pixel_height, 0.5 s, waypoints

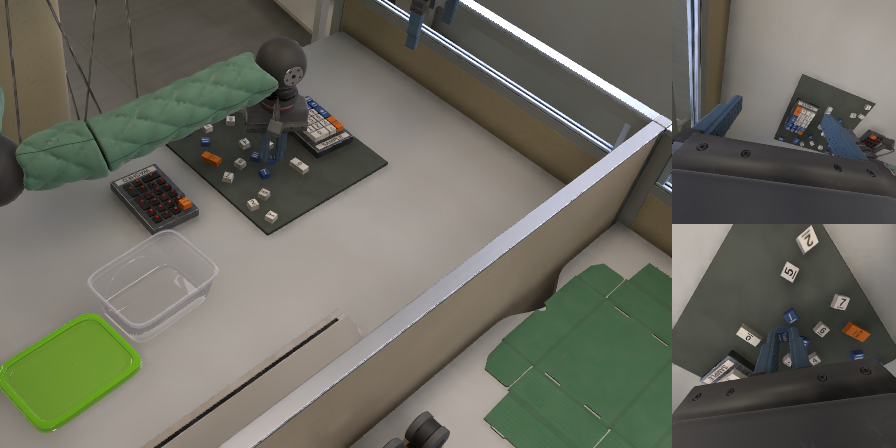R 18 1040 1171, 0 100 0, -98 0 -22, 16. L 280 803 1285, 0 100 0, -61 0 -79, 110. Camera 1088, 10 72 69, 99 -13 0

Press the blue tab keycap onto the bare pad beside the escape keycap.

R233166062500401500496 L429028285500500500500
